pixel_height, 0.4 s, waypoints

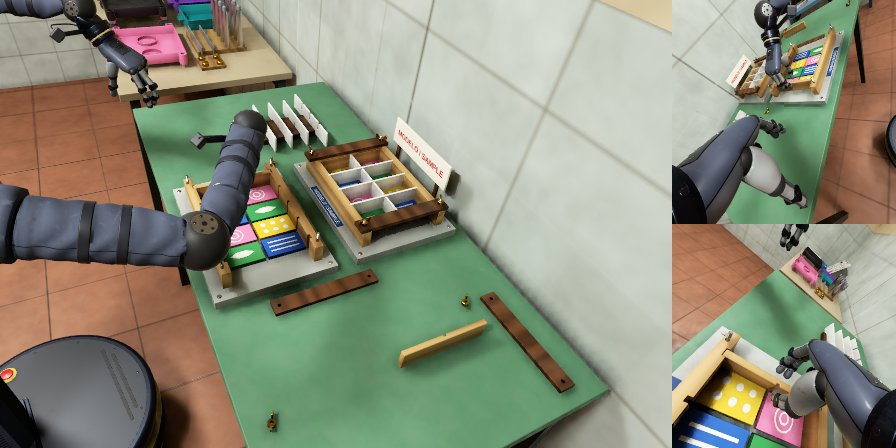R -188 724 922, -1 100 -1, -40 0 92, 25, tips 15 26 124, 24 67 125, 7 67 125, -10 40 66, -21 39 59. L -463 627 1093, 1 100 0, -95 1 32, 96, tips 15 9 124, 24 -102 125, 6 -102 125, -10 -41 66, -21 -39 60. Base. Camera 801, 6 68 73, 100 -9 0

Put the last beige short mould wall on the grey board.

R234180117500500500503t500500500i500502500m500502500l500500501 L131096173t500500500m500500500r500500500l500500500
